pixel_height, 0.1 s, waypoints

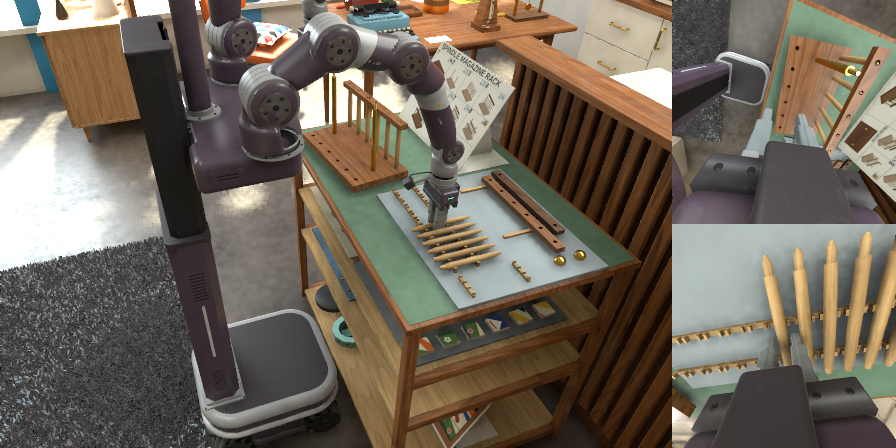R 261 872 1118, -1 100 0, 34 0 -94, 22. L -58 610 1500, 0 100 1, 89 0 46, 34. Base. Camera 908, 0 62 79, 100 1 0

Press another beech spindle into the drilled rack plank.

R435223026501499499500 L316069298500500500500
